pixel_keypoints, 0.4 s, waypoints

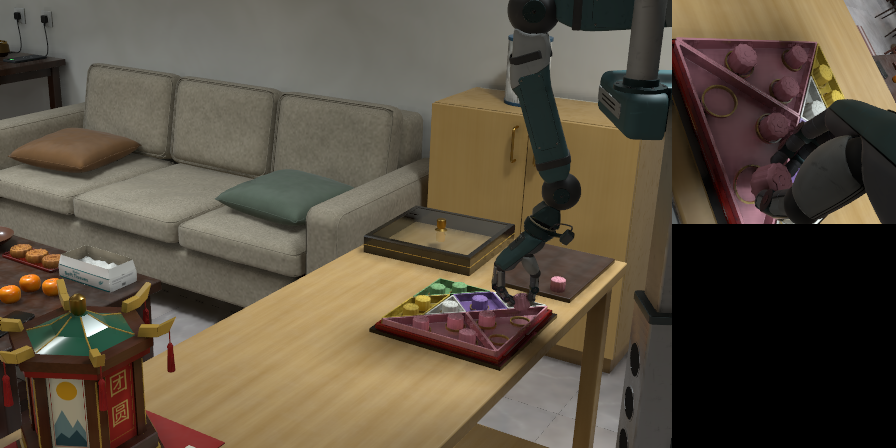R 378 149 1898, 23 91 35, -97 18 17, 25, tips 16 27 125, 21 66 125, 4 67 126. Base. Camera 834, 1 -94 -33

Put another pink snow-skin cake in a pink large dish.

R673531500691607500672611500t500500500i500500500m500499500 B500500500
